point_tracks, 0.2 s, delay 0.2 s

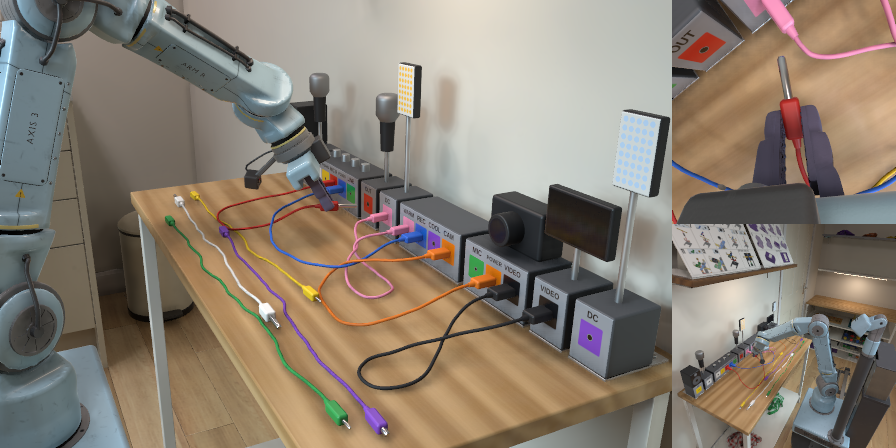R -16 -40 1118, 50 81 30, 2 34 -94, 13. Base. Camera 1211, -1 -94 -34
0: (286.3, 135.2, 1.081)
1: (325.2, 195.4, 1.133)
2: (325.4, 201.5, 1.102)
base: (0.000, 0.000, 0.000)

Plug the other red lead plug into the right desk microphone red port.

0: (290.2, 138.8, 1.090)
1: (324.2, 195.6, 1.155)
2: (328.5, 199.1, 1.137)
base: (0.000, 0.000, -0.001)
